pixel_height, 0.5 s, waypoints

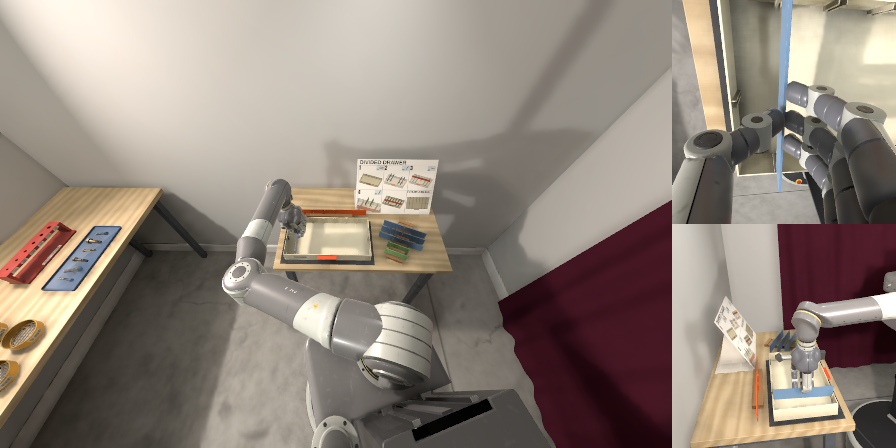R -190 883 644, 13 99 5, 99 -13 -2, 0, tips 0 -11 175, 30 9 178, 0 9 178, -30 9 178. Base. Camera 979, 0 79 61, 100 0 0

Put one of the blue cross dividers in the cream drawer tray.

R296230085494500500500t500518491i500489495m500490495r500489495 B500500500
